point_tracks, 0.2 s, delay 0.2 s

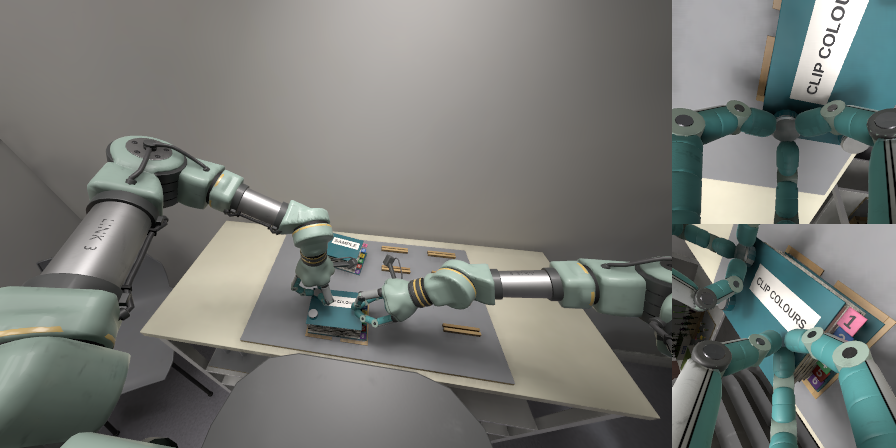R 59 214 568, -76 40 51, 63 63 45, 4, tips 0 -11 147, 9 4 147, -7 4 147. L -50 187 608, 0 75 66, 58 54 -61, 18, tips 0 18 132, 14 -7 132, -16 -6 132. Base. Camera 625, 0 -75 -67
0: (401.3, 296.5, 0.506)
1: (355.3, 305.3, 0.562)
2: (360.8, 309.7, 0.573)
3: (0.000, -0.011, 0.147)
4: (0.009, 0.004, 0.147)
5: (-0.007, 0.004, 0.147)
10: (313.9, 264.0, 0.529)
11: (320.3, 297.0, 0.597)
12: (312.8, 286.8, 0.620)
13: (0.000, 0.018, 0.132)
14: (0.014, -0.007, 0.132)
15: (-0.016, -0.006, 0.132)
base: (0.000, 0.000, 0.000)

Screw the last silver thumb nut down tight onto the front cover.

0: (400.9, 297.2, 0.508)
1: (354.4, 305.5, 0.562)
2: (361.6, 311.1, 0.576)
3: (0.000, -0.010, 0.147)
4: (0.009, 0.010, 0.148)
5: (-0.012, 0.010, 0.149)
10: (313.6, 263.7, 0.529)
11: (320.7, 297.7, 0.594)
12: (312.1, 285.8, 0.621)
13: (0.000, 0.023, 0.132)
14: (0.017, -0.009, 0.132)
15: (-0.019, -0.008, 0.132)
